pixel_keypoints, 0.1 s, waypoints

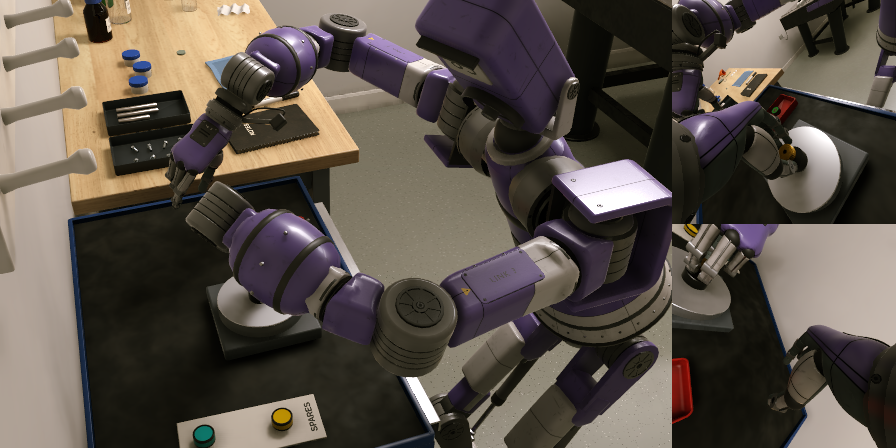R -252 -52 1324, -33 70 64, -50 44 -74, 35, tips 16 12 124, 15 81 125, 6 43 74, -10 40 66. L -122 81 1204, 1 79 61, -13 61 -78, 26, tips 16 -25 125, 24 -66 125, 5 -67 125, -10 -42 56. Base. Camera 888, -1 -79 -61

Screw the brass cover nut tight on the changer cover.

R369374501365443502343465499t500500500i500500500m500500500r500500499 L417484501419590499425559502t500502500i500499500m500499500r500501500 B500500500
